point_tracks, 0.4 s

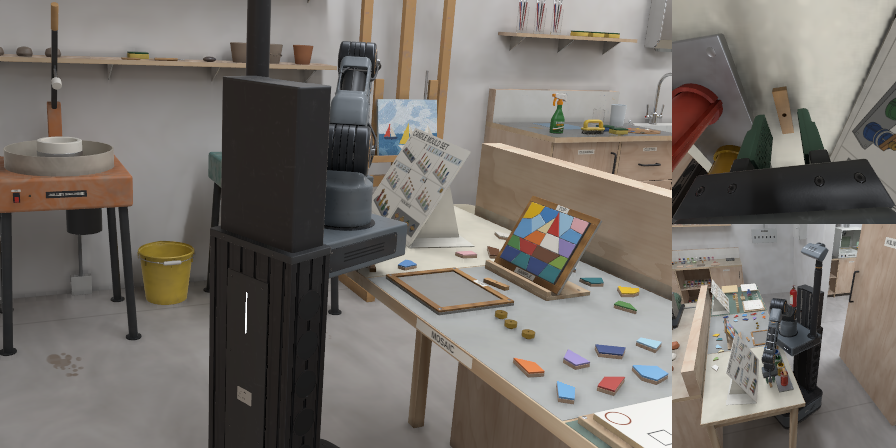R 52 -42 2184, -6 96 26, 89 -7 45, 32. Base. Camera 1426, 5 -96 -27
0: (355.0, 169.0, 2.153)
1: (344.6, 209.3, 2.172)
2: (360.1, 208.2, 2.196)
base: (0.000, 0.000, 0.000)

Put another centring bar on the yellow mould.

0: (354.5, 177.7, 2.161)
1: (348.9, 217.4, 2.187)
2: (354.9, 217.0, 2.196)
base: (0.000, 0.000, -0.001)
